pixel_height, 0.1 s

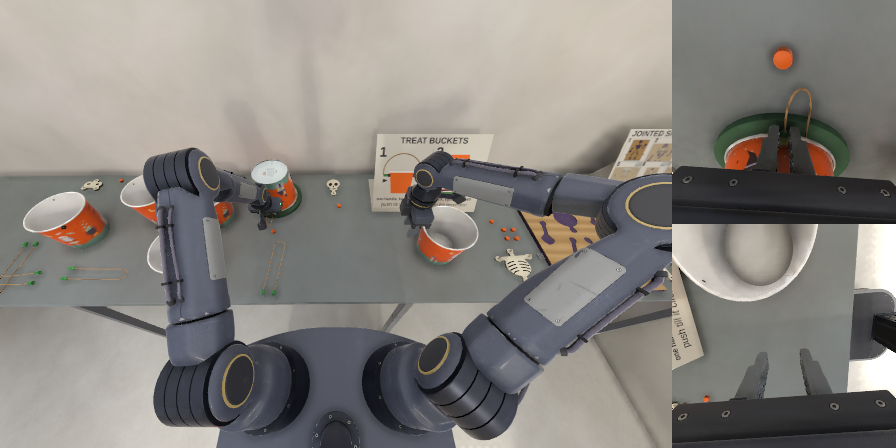R 219 585 404, 0 100 0, 0 0 -100, 36. L -253 746 590, 1 92 40, -100 1 -1, 11. Base. Head 0 54. Camera 778, 0 81 58, 100 0 0

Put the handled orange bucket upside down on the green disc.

R408227192500500500500 L272211031500500500489 B500500500 E500500
